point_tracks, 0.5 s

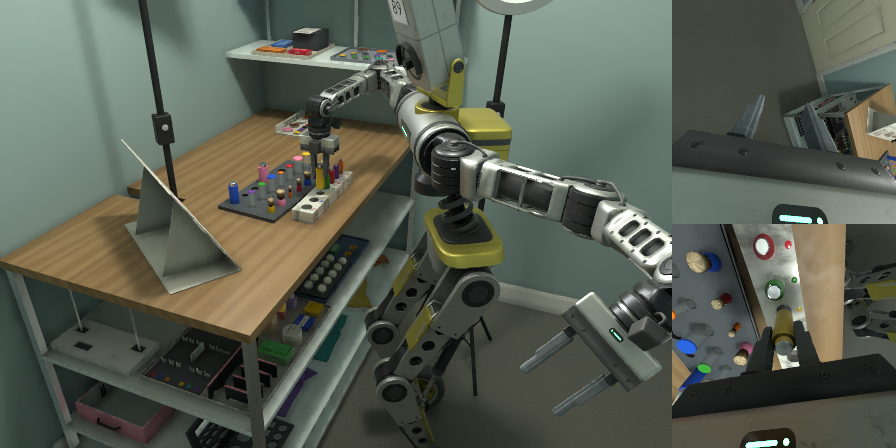R -49 -163 1702, 0 87 49, 92 19 -34, 26. L 266 205 690, -71 66 26, -50 -73 47, 50. Base. Camera 1606, 0 -87 -49
0: (318.6, 134.3, 1.643)
1: (312.5, 169.8, 1.710)
2: (325.9, 172.1, 1.694)
10: (625.9, 327.9, 0.658)
11: (527.0, 361.7, 0.706)
12: (564.8, 409.9, 0.673)
base: (0.000, 0.000, 0.000)

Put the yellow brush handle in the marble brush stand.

0: (318.6, 145.6, 1.661)
1: (316.1, 180.9, 1.723)
2: (322.2, 182.0, 1.716)
10: (625.9, 328.2, 0.658)
11: (526.9, 362.0, 0.706)
12: (564.8, 410.2, 0.673)
